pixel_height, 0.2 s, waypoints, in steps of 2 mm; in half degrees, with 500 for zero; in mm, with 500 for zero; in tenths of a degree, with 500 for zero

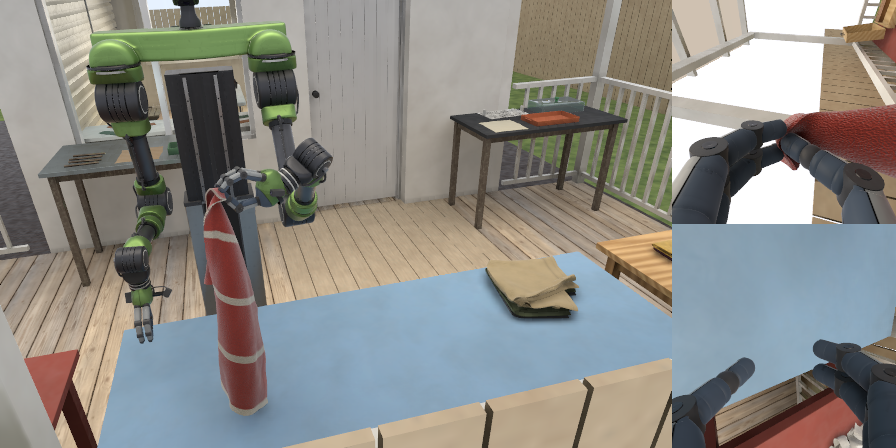R -584 911 1114, 12 87 -48, 21 -50 -84, 50, tips 0 -34 146, 12 33 147, -12 32 147. L -264 408 982, -81 -21 -55, -18 98 -12, 0, tips 0 6 142, 12 -6 144, -12 -6 144. Base. Camera 1857, -2 45 89, 100 4 0

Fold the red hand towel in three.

R147334473500500500501t500500500i500500500m500500500 L222189725500500500501t500483490i500514493m500514493 B500500500
